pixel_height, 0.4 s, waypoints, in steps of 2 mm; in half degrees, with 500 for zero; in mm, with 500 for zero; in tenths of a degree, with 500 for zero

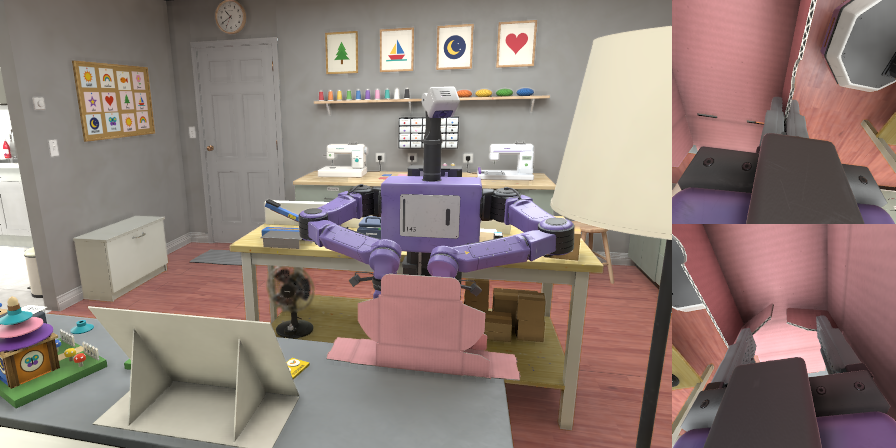R 119 611 1219, -1 100 0, -24 -1 -97, 75. L 282 642 1251, 0 100 0, 25 0 97, 7. Base. Camera 1465, -1 25 97, 100 2 0

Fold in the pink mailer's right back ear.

R384333421500500500503 L441333410500500500540 B500500500
